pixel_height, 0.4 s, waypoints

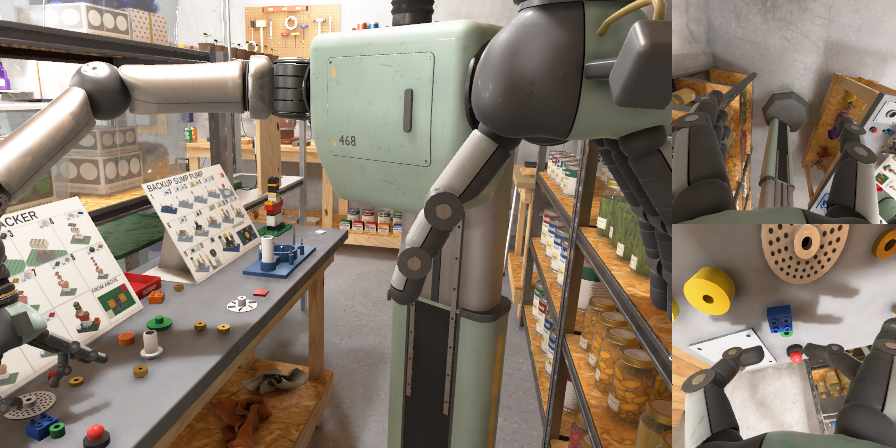R -440 444 659, 33 94 -11, 47 -6 88, 41, tips 0 -30 129, 23 103 129, 0 29 130, -23 100 131. L 116 105 263, 0 100 0, -98 0 18, 126, tips 0 76 145, 23 -74 147, 0 -74 147, -23 -74 147. Base. Camera 502, 0 25 97, 100 -1 0

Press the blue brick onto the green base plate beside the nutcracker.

R038406044500497499500t500500500i500500500m500500500r500503497 L539287398499501500500 B500500500
